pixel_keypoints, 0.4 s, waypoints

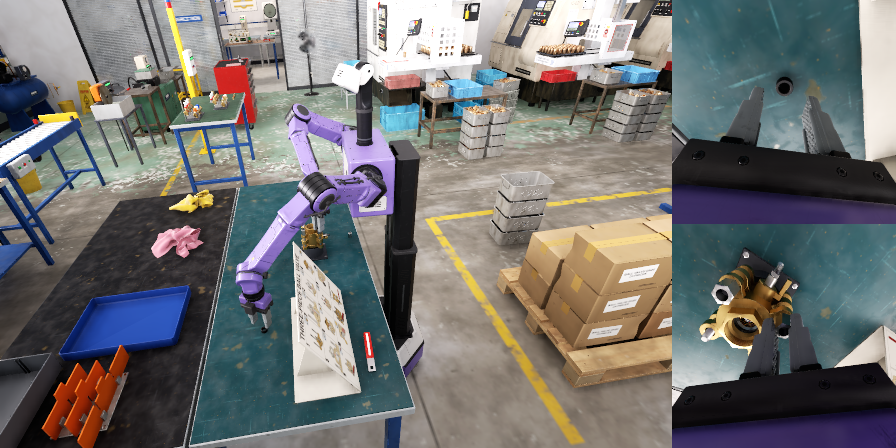R -71 13 1474, 6 83 55, 76 32 -56, 16. L -254 330 1205, 6 83 55, 93 16 -34, 44. Base. Camera 982, -6 -83 -55

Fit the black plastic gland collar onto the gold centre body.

R480466500478500502486506497 L418605500 B500500500
